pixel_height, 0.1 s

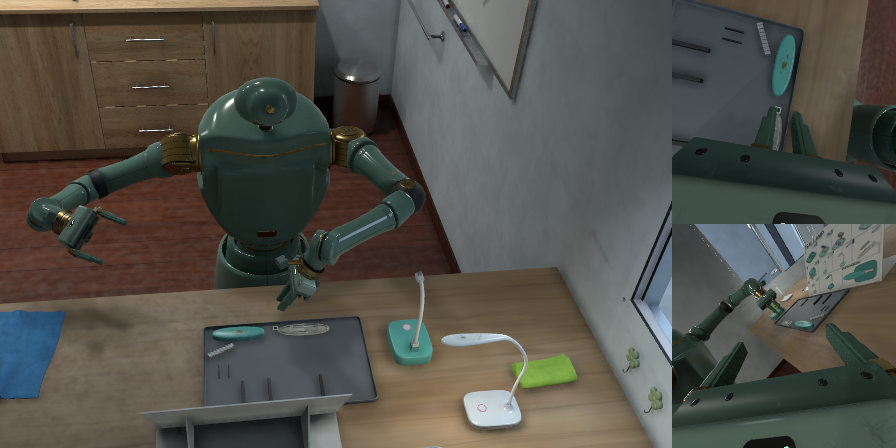R -528 1301 1479, 92 7 -38, -38 40 -84, 110. L -74 1387 1363, -50 86 -7, -13 1 99, 21. Base. Camera 1494, 3 63 77, 100 -5 0

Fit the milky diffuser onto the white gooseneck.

R109240193 L281304096 B500500500
